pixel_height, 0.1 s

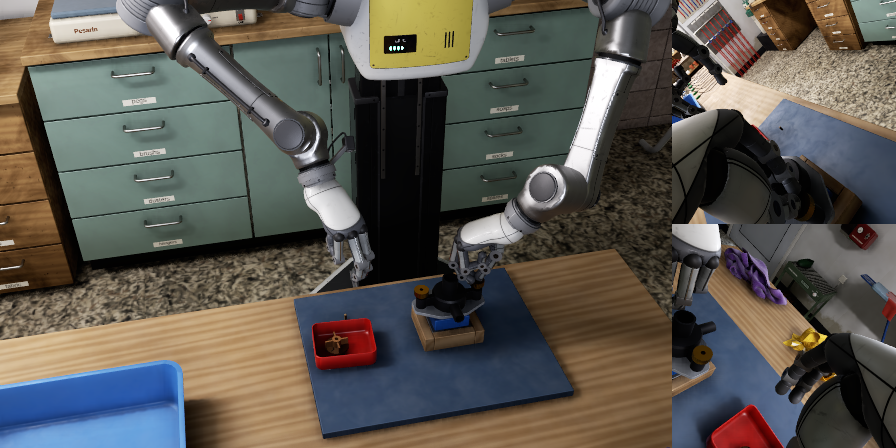R -8 862 1060, 0 100 0, 51 0 -86, 59, tips 12 13 134, 26 88 135, 7 89 135, -11 43 71. L 221 918 1079, -2 100 -1, 98 2 -18, 0, tips 18 -45 132, 25 -59 134, 7 -59 134, -11 -45 63. Base. Camera 1061, -2 59 80, 100 3 0

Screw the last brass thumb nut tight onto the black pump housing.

R348259199500500500501t500500500i500500500m500500500r500500500 L478275138502527497504t499506502i501497501m500496501r500501506 B500500500
